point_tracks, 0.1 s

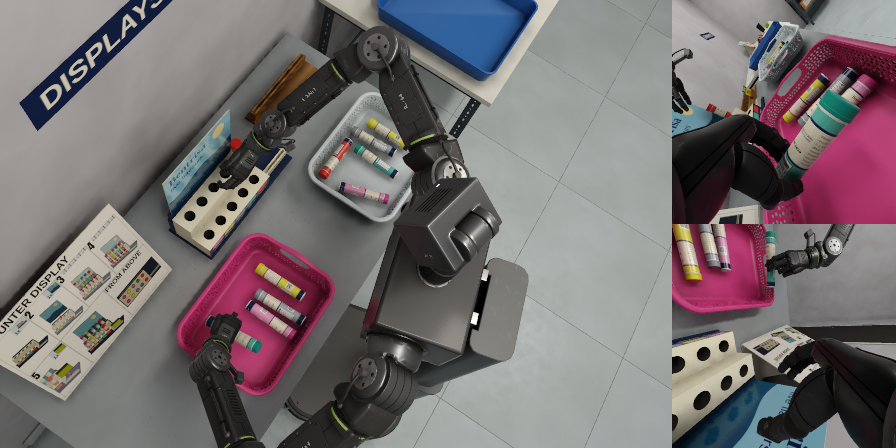R -270 -129 1490, -68 7 73, -28 90 -35, 54, tips 13 6 104, 20 72 105, 5 72 105, -8 34 54, -18 33 48. L -271 267 1498, -28 18 94, -44 85 -30, 22, tips 13 -21 105, 21 -56 106, 6 -57 105, -8 -33 50, -17 -34 45. Base. Camera 1641, 14 -35 -93
0: (254.8, 164.5, 1.403)
1: (231.7, 158.6, 1.503)
2: (221.6, 184.2, 1.477)
3: (0.013, 0.006, 0.104)
4: (0.020, 0.072, 0.105)
5: (0.005, 0.072, 0.105)
6: (-0.008, 0.034, 0.054)
7: (-0.018, 0.033, 0.048)
10: (232.5, 328.7, 1.385)
11: (222.8, 337.2, 1.492)
12: (231.1, 321.9, 1.504)
13: (0.013, -0.021, 0.105)
14: (0.021, -0.056, 0.106)
15: (0.006, -0.057, 0.105)
16: (-0.008, -0.033, 0.050)
17: (-0.017, -0.034, 0.045)
base: (0.000, 0.000, 0.000)

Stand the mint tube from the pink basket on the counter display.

0: (258.0, 185.6, 1.382)
1: (228.2, 179.0, 1.471)
2: (222.2, 206.9, 1.448)
5: (0.005, 0.073, 0.105)
6: (-0.008, 0.034, 0.055)
7: (-0.017, 0.033, 0.048)
10: (217.5, 314.2, 1.370)
11: (220.2, 322.8, 1.483)
12: (224.1, 312.2, 1.490)
13: (0.016, -0.048, 0.094)
14: (0.018, -0.041, 0.101)
15: (0.005, -0.044, 0.100)
16: (-0.008, -0.033, 0.049)
17: (-0.018, -0.033, 0.044)
